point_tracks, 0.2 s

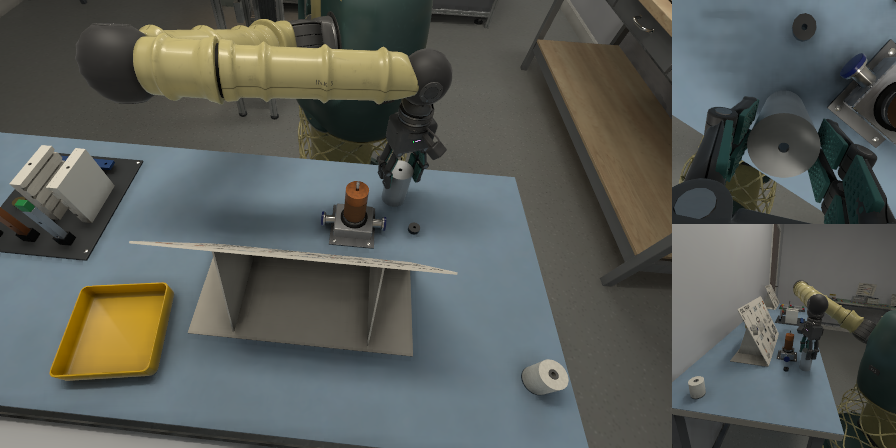R 142 -114 750, -2 56 83, -96 23 -18, 59. Base. Camera 1504, 3 -56 -83
0: (410.0, 129.4, 0.651)
1: (414.9, 168.3, 0.757)
2: (382.3, 175.3, 0.743)
base: (0.000, 0.000, 0.000)

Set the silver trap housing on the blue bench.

0: (410.1, 129.4, 0.651)
1: (416.4, 168.1, 0.758)
2: (380.7, 175.6, 0.742)
